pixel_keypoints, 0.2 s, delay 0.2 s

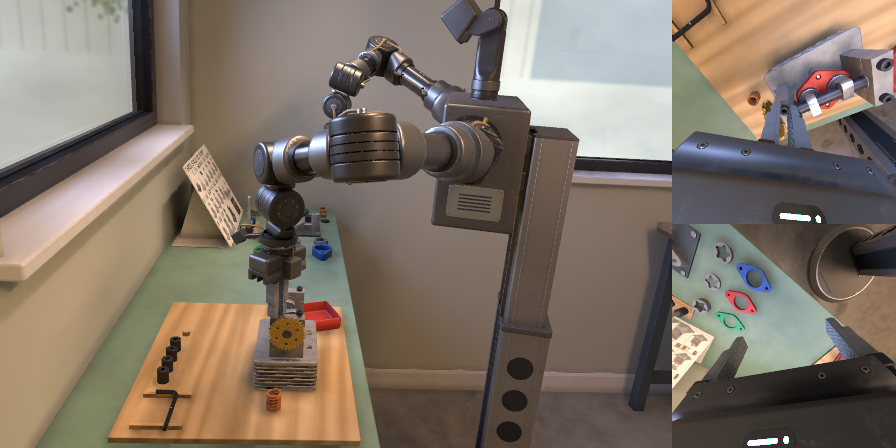R -9 -139 1726, -6 95 30, 81 22 -54, 110. L -113 163 1118, -6 95 30, 59 -21 78, 12. Base. Camera 1533, 6 -95 -30

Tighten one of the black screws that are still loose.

R498368500 L441538501445625489434624513 B500500500
